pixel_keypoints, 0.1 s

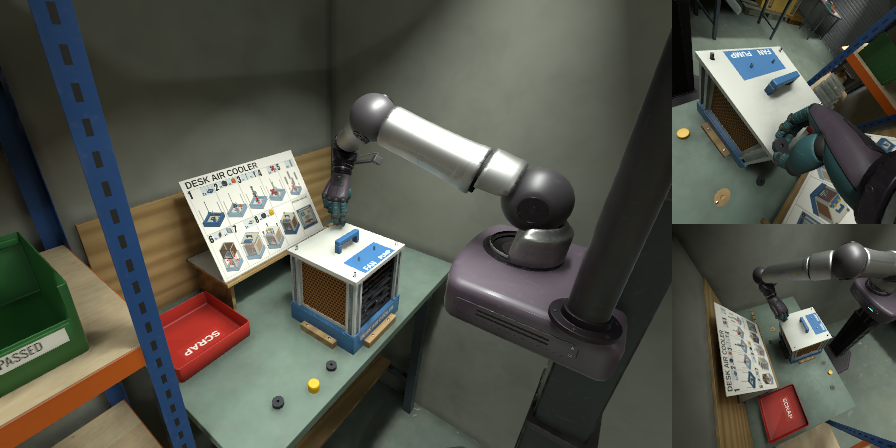R 17 -14 1091, 0 89 46, -27 45 -85, 19, tips 14 29 124, 24 63 125, 6 63 125, -10 43 56, -22 42 51. Base. Camera 735, 1 -89 -46

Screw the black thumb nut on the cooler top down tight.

R506436502508490491502493510t505517495i498492497m500493497r500501500l501499500 B500500500
